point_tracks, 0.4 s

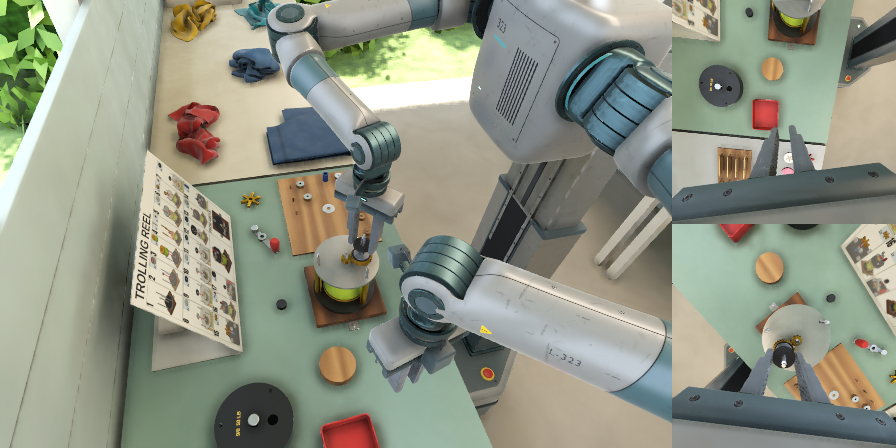R 59 40 900, -3 67 74, -83 -43 35, 40. L 102 229 618, -3 67 74, 88 -33 33, 19. Base. Camera 874, 3 -67 -74
0: (366.9, 202.3, 0.811)
1: (373.7, 247.3, 0.890)
2: (350.3, 235.2, 0.911)
10: (417.4, 339.3, 0.529)
11: (413.7, 370.4, 0.624)
12: (392.0, 382.2, 0.611)
base: (0.000, 0.000, 0.000)

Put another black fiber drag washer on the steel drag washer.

0: (366.4, 206.5, 0.820)
1: (371.2, 249.6, 0.900)
2: (351.9, 239.5, 0.918)
10: (417.4, 339.2, 0.529)
11: (413.8, 370.4, 0.624)
12: (392.0, 382.2, 0.611)
